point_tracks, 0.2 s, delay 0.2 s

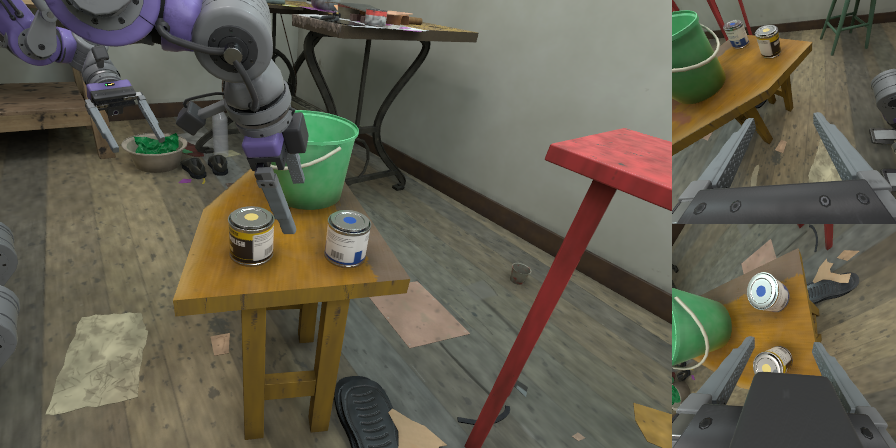R -60 -34 546, 14 60 79, -8 80 -59, 80. L -403 -170 797, 53 83 -15, -72 35 -60, 80. Camera 409, 11 -85 -52
0: (268.3, 131.1, 0.451)
1: (296.8, 172.4, 0.575)
2: (286.3, 227.7, 0.516)
10: (110.4, 93.2, 0.816)
11: (110.4, 145.0, 0.767)
12: (160.8, 134.3, 0.828)

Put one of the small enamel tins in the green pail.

0: (304.7, 116.9, 0.514)
1: (316.0, 170.0, 0.632)
2: (335.8, 206.0, 0.559)
10: (110.4, 93.3, 0.816)
11: (110.4, 145.0, 0.767)
12: (160.8, 134.3, 0.828)
